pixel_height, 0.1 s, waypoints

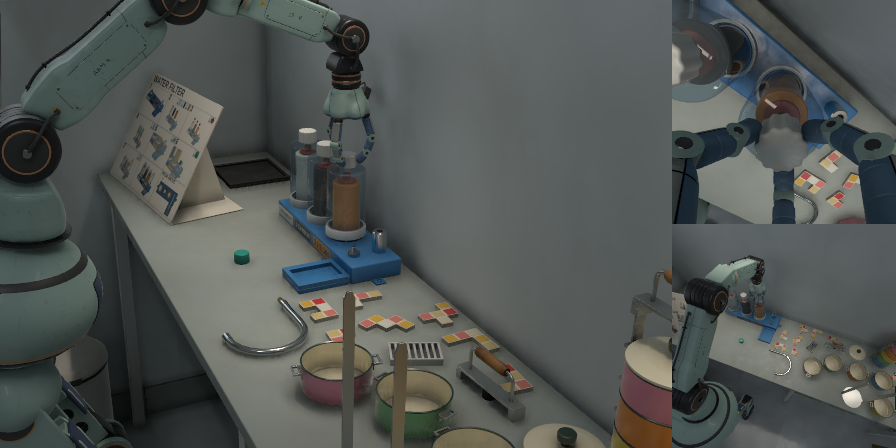R 27 557 1678, 2 100 1, 55 -1 -84, 35, tips 0 -28 146, 22 12 147, -21 12 146. Base. Camera 777, 0 39 92, 100 -1 0

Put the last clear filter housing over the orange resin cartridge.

R346157218500481500506t500496500i503501500m497502500 B500499500
